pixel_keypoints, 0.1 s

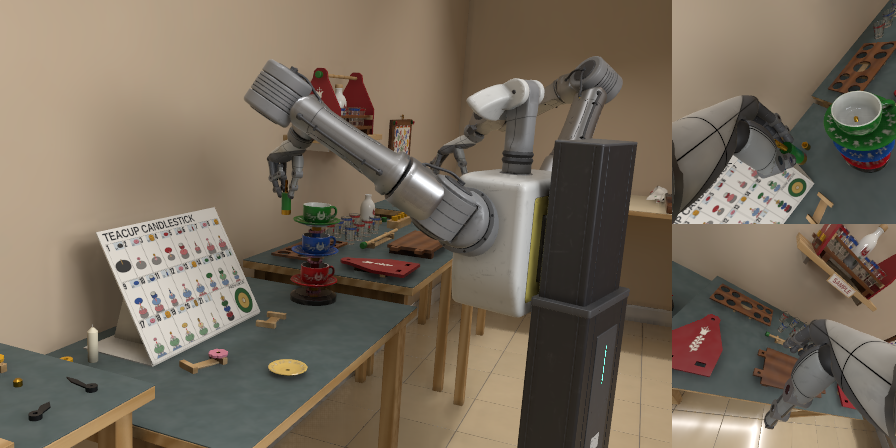R 353 -140 2126, -5 98 18, -76 -15 63, 104, tips 9 -10 133, 25 112 135, 7 113 135, -11 113 131. L -128 -83 1765, -4 98 19, 69 16 -70, 16, tips 16 -33 134, 26 -65 135, 7 -66 135, -11 -47 60. Base. Camera 570, 5 -98 -19

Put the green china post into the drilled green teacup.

R614374500628435500594429500 L462364519464432522458432515t502469488i497515494m499516492r500501500
